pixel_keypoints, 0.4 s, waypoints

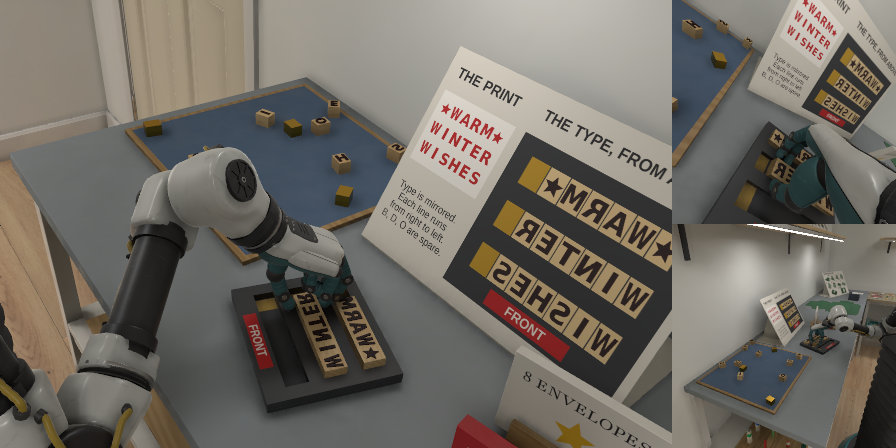R -37 92 873, -4 80 60, 94 -17 29, 29, tips 16 25 124, 24 70 125, 7 67 124, -10 43 56, -22 42 51. Base. Camera 635, 6 -80 -60

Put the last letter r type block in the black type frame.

R474470482451594483492581485t500499500i500500500m500505501r501499500l500500500 B500500500
